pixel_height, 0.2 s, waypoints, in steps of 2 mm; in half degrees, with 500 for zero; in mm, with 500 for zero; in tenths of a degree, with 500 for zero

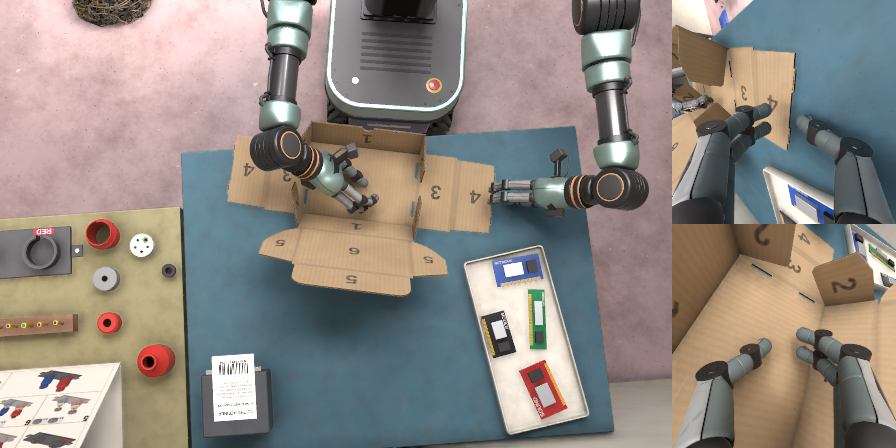R 54 1272 260, 67 72 -17, 23 -41 -88, 27, tips 0 -22 145, 12 22 147, -12 21 146. L 322 1269 246, -66 75 8, 75 66 -9, 27, tips 0 23 145, 12 -22 147, -12 -22 147. Base. Camera 2161, 0 99 15, 100 0 0

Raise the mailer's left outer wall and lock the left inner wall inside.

R364190443500500500504t500496501i500500500m500500500 L502197445500500499501t500500500i500500500m500500500 B500500500
